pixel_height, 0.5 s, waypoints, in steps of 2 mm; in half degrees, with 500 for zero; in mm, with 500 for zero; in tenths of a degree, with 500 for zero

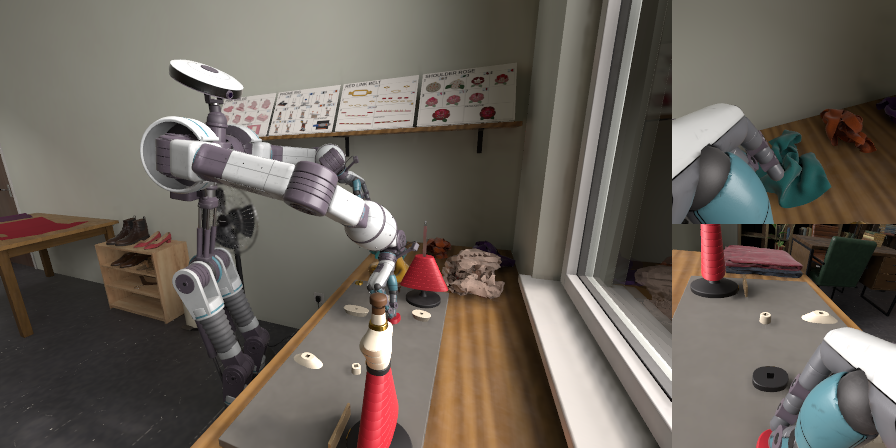R 153 529 894, 21 92 -33, -79 -4 -61, 0, tips 21 47 153, 27 62 154, 9 56 77. L 121 255 1354, 36 92 -14, -37 0 -93, 43, tips 22 -14 153, 22 -101 155, 9 -54 93. Base. Camera 1378, -1 25 97, 100 4 0

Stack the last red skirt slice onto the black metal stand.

R387313423500510501500t500506497i500496498m500498509 L364203561500500500499t500500500i500500500m500500500 B500500500
